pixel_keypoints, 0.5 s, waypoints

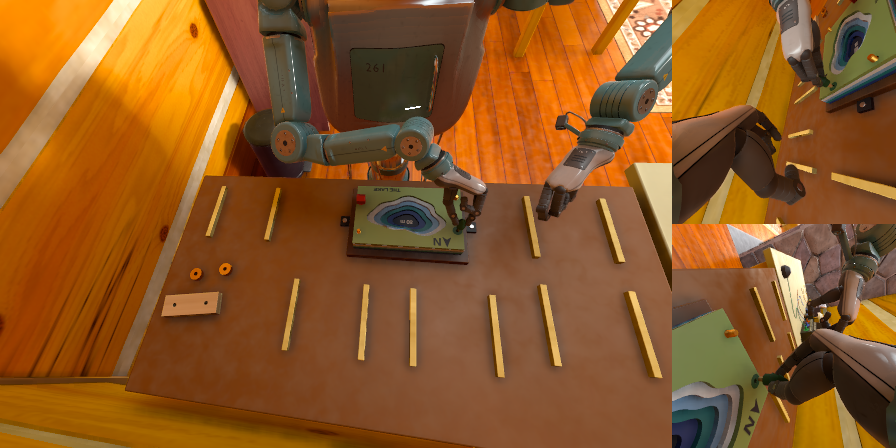R 284 -8 669, 13 86 50, 97 0 -25, 3, tips 17 33 124, 16 58 126, 6 45 63. L 441 -19 607, 16 80 58, 81 -44 39, 28, tips 16 -17 107, 16 -76 107, 6 -43 74. Base. Camera 722, -12 -45 -89

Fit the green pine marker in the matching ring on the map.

R632418499620494500628494503t502512496i502488496m500500500 L731403500722476502707493498t499500500i500500500m500500500 B500500500
